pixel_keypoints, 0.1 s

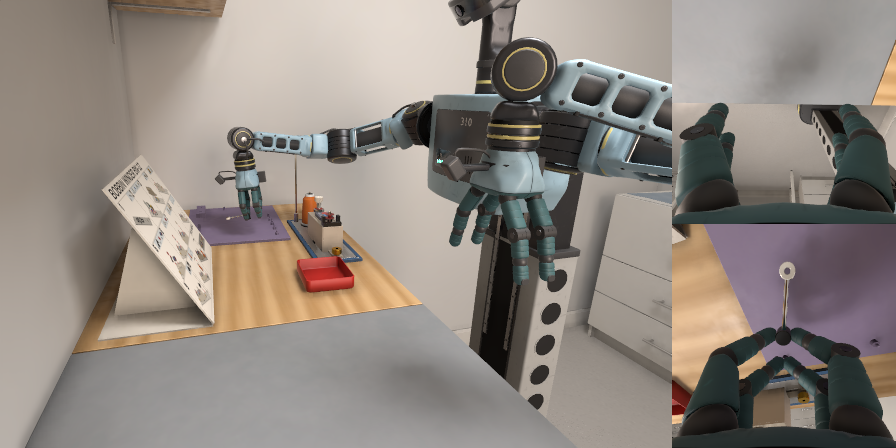R -247 -31 1234, 10 95 29, -6 -29 96, 12, tips 19 -14 131, 19 14 131, -19 6 130, -19 -7 131. L 209 37 538, -2 96 29, -30 -28 91, 112, tips 19 66 131, 19 -66 131, -19 -66 131, -19 66 131. Base. Camera 406, 2 -96 -29

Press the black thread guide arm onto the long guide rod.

R411400495415461496419460485t500504499i500493498m500494497r500506498 L671403500 B500500500
